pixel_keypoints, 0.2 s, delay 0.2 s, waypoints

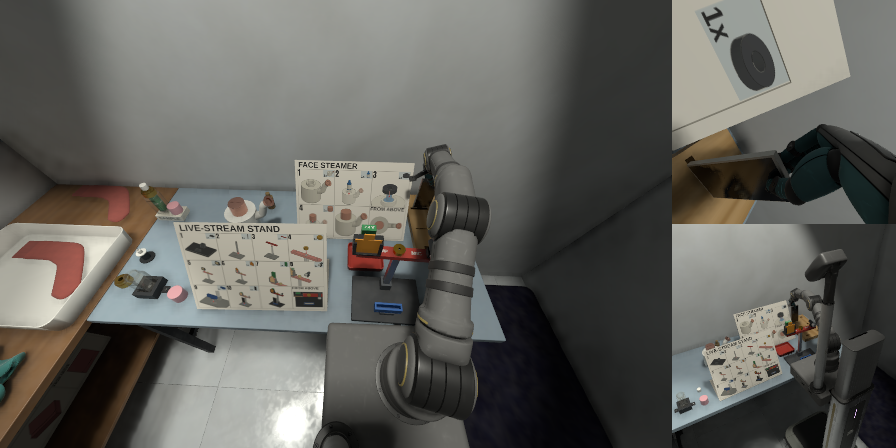R 357 -162 850, 39 59 71, 5 -78 62, 4, tips 13 29 104, 21 45 106, 6 47 106. Base. Head 2 52. Camera 1543, 0 -62 -78

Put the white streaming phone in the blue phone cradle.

R589397501592436505592433497t502513496i498492497m499496497 B474490500 E499499
